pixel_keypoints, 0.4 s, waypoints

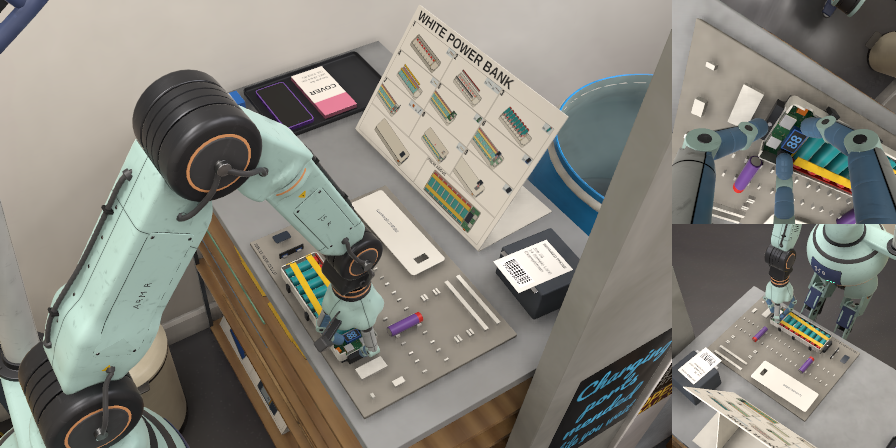R 33 188 1200, 6 63 77, -50 -65 57, 38, tips 0 -26 147, 24 14 147, -23 14 147. Base. Camera 1062, 0 -67 -74

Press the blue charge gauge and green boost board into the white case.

R515608500526685502511651498t500505500i495497499m504497500 B500500500
